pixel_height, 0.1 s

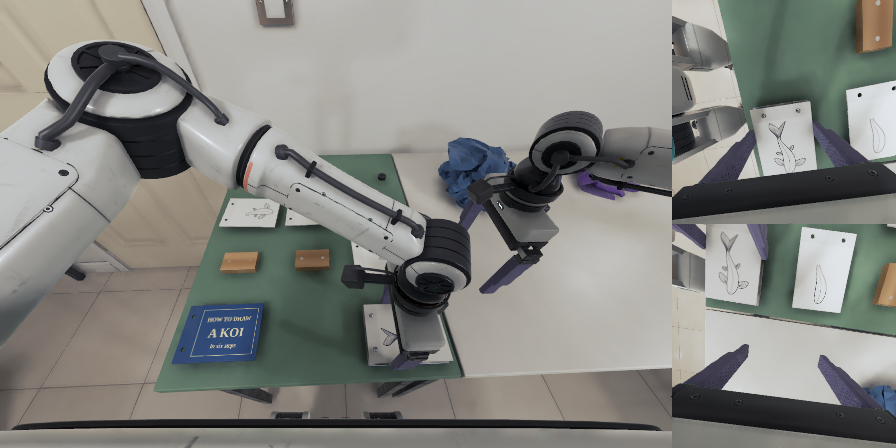R 283 421 265, 0 100 0, -4 0 100, 128. L 106 469 136, 1 100 1, -3 -1 100, 104. Base. Head 0 50. Camera 509, 0 77 64, 100 0 0

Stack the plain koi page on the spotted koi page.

L391330027500500500489 B500500500
